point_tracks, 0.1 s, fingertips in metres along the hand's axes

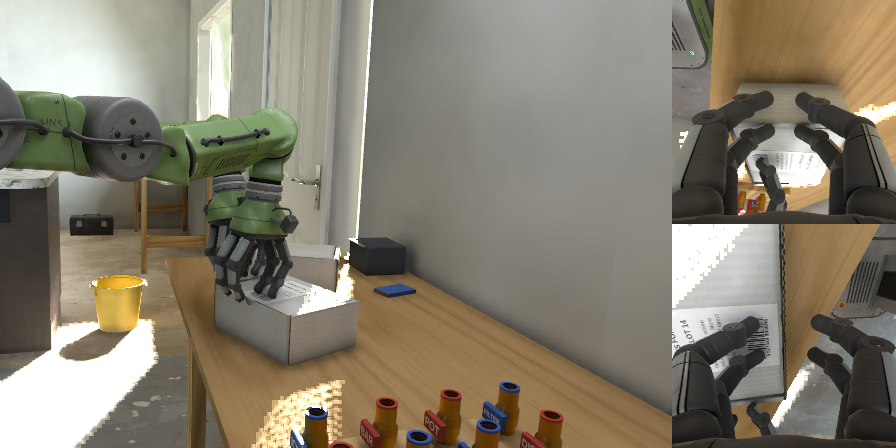R -141 108 947, -14 99 9, -71 -4 -70, 47, tips 18 -30 145, 18 33 147, -18 32 146, -18 -29 146. L -180 88 1079, 13 99 -2, 73 -8 67, 20, tips 18 18 147, 18 -18 147, -18 -17 146, -18 19 146. Base. Camera 372, 6 -98 -17
0: (259.4, 216.8, 0.936)
1: (266.4, 287.6, 0.971)
2: (233.0, 289.3, 0.924)
3 thumb: (0.018, -0.030, 0.145)
4 index: (0.018, 0.033, 0.147)
5 middle: (-0.018, 0.032, 0.146)
6 ring: (-0.018, -0.029, 0.146)
10: (231.1, 206.4, 1.081)
11: (248.2, 268.0, 1.092)
12: (230.3, 270.9, 1.065)
13 thumb: (0.018, 0.018, 0.147)
14 index: (0.018, -0.018, 0.147)
15 middle: (-0.018, -0.017, 0.146)
16 ring: (-0.018, 0.019, 0.146)
base: (0.000, 0.000, 0.000)

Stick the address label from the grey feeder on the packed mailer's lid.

0: (279.4, 218.4, 0.965)
1: (288.8, 286.7, 1.004)
2: (251.2, 289.0, 0.948)
3 thumb: (0.018, -0.041, 0.147)
4 index: (0.018, 0.035, 0.147)
5 middle: (-0.018, 0.036, 0.146)
6 ring: (-0.018, -0.039, 0.147)
10: (232.0, 212.1, 1.083)
11: (248.3, 273.7, 1.094)
12: (230.4, 276.6, 1.067)
13 thumb: (0.017, 0.018, 0.147)
15 middle: (-0.018, -0.016, 0.148)
16 ring: (-0.018, 0.021, 0.148)
